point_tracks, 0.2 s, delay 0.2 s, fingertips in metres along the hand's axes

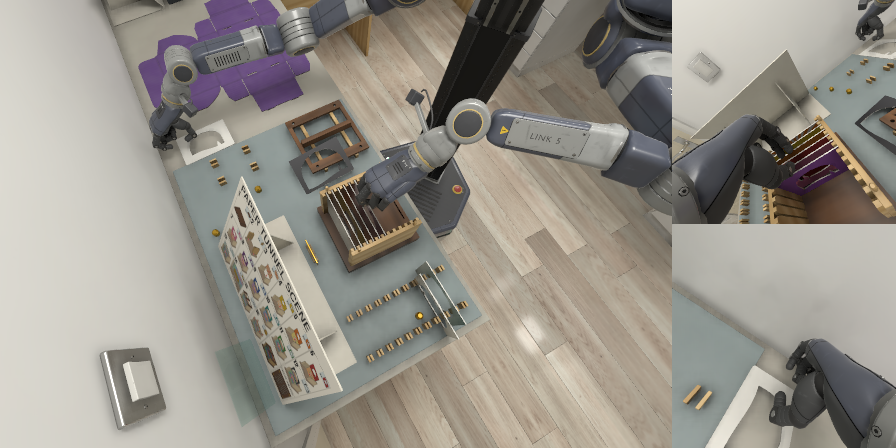R -452 -230 905, 4 40 92, -88 46 -16, 22, tips 16 22 107, 16 73 108, 6 44 74, -10 41 66, -21 39 60. L 79 -61 668, -14 39 91, 89 -34 29, 11, tips 15 -34 124, 24 -60 125, 6 -60 125, -10 -40 66, -21 -39 59. Base. Camera 813, -1 -33 -94
0: (156.3, 114.2, 0.796)
1: (186.7, 140.9, 0.909)
2: (173.0, 146.9, 0.902)
3 thumb: (0.016, 0.022, 0.107)
4 index: (0.016, 0.073, 0.108)
5 middle: (0.006, 0.044, 0.074)
6 ring: (-0.010, 0.041, 0.066)
7 little: (-0.021, 0.039, 0.060)
10: (388.3, 162.9, 0.559)
11: (377.9, 192.3, 0.673)
12: (365.4, 196.9, 0.664)
13 thumb: (0.015, -0.034, 0.124)
14 index: (0.024, -0.060, 0.125)
15 middle: (0.006, -0.060, 0.125)
16 ring: (-0.010, -0.040, 0.066)
17 little: (-0.021, -0.039, 0.059)
base: (0.000, 0.000, 0.000)

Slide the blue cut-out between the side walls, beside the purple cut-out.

0: (161.5, 121.1, 0.818)
1: (190.5, 146.3, 0.931)
2: (177.1, 152.2, 0.925)
3 thumb: (0.017, 0.022, 0.106)
10: (388.4, 162.8, 0.559)
11: (378.0, 192.2, 0.673)
12: (365.4, 196.8, 0.664)
16 ring: (-0.010, -0.040, 0.065)
